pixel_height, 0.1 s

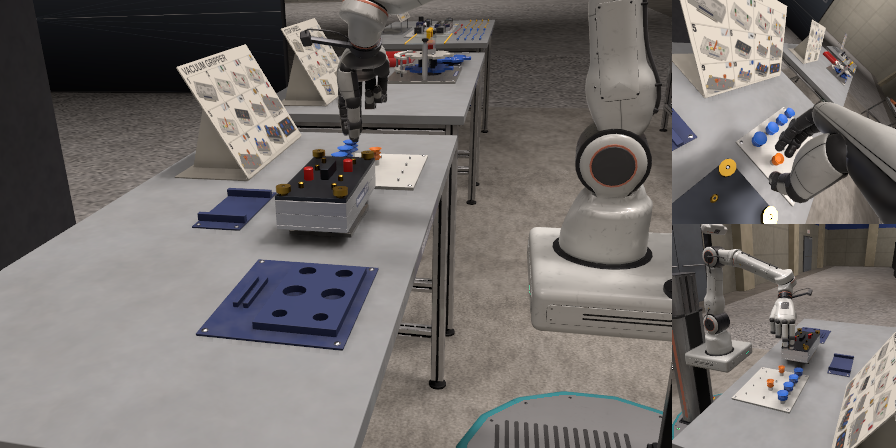R 23 336 1401, -1 100 0, -5 0 100, 37, tips 21 37 177, 33 95 178, 9 96 178, -14 57 94, -31 56 85. Base. Camera 468, -1 37 93, 100 4 0

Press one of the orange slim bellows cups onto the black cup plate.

R360135105501510499499t500500500i500500500m500500500r500499499l500500500 B500500500
